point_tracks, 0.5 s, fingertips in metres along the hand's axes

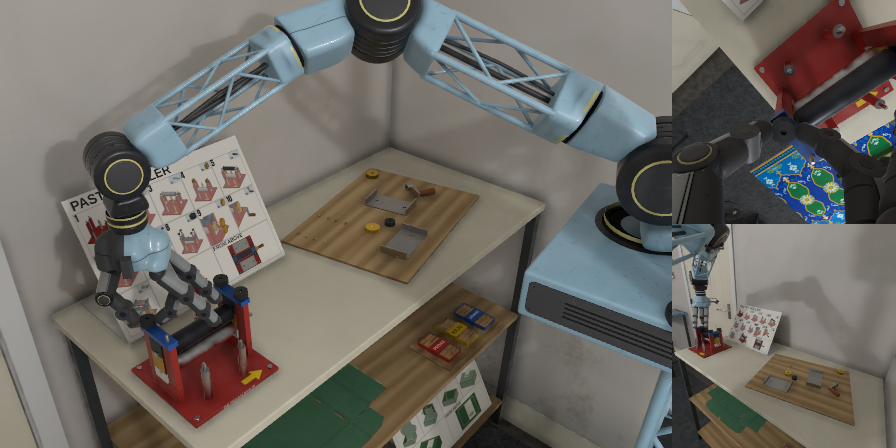R -318 151 1076, 0 85 52, 99 -6 9, 22, tips 0 -24 176, 30 112 167, 0 21 178, -30 113 166. Camera 1707, -1 -85 -52
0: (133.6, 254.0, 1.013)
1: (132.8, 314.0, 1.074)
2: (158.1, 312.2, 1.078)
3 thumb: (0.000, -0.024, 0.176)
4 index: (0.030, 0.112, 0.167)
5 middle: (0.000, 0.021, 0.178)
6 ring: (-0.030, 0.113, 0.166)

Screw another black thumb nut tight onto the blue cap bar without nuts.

0: (133.9, 254.0, 1.012)
1: (141.6, 309.4, 1.083)
2: (150.3, 316.6, 1.067)
3 thumb: (0.000, -0.006, 0.169)
4 index: (0.030, 0.100, 0.175)
5 middle: (0.000, -0.005, 0.166)
6 ring: (-0.030, 0.099, 0.174)
